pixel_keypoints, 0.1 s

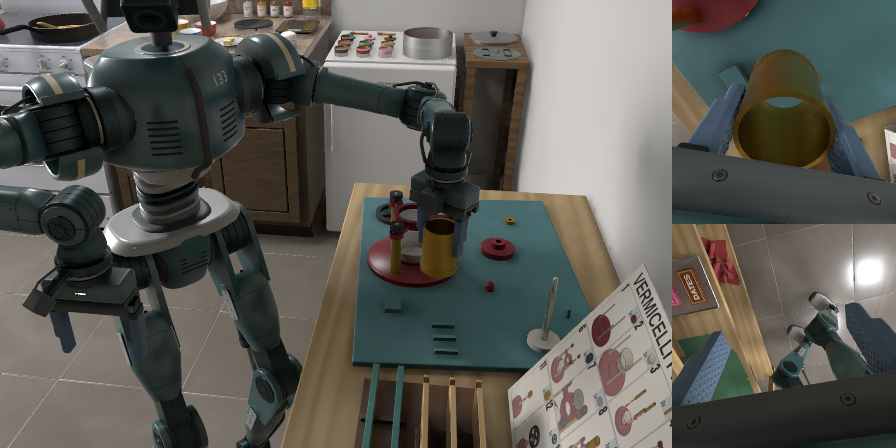R -325 170 897, 0 87 49, -99 -6 12, 96. L 184 32 1128, 1 86 50, 73 34 -60, 62. Base. Camera 1608, -1 -86 -50

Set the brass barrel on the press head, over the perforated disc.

R252574500 L605417508619516514583499501 B500500500
